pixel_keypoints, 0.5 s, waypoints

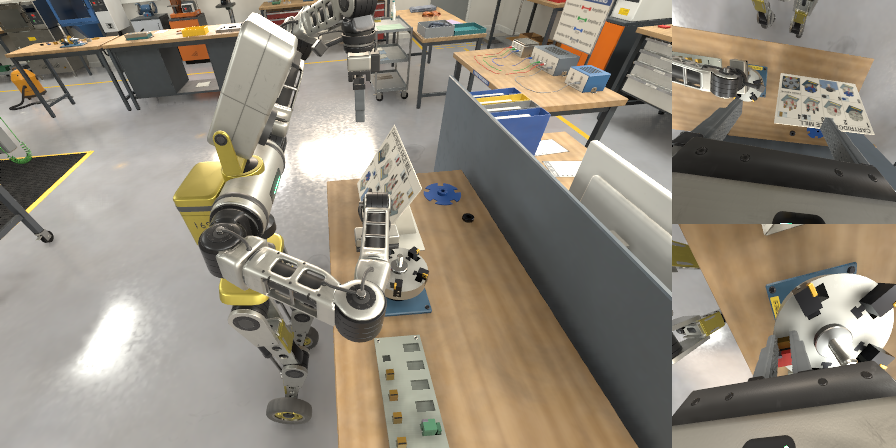R 113 108 885, 7 74 67, 100 -9 -1, 17. L 56 -280 740, 7 74 67, 4 -67 74, 110. Base. Camera 1688, -7 -74 -67

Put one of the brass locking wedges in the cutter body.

R539510500529556500548555500 L522239500 B500500500
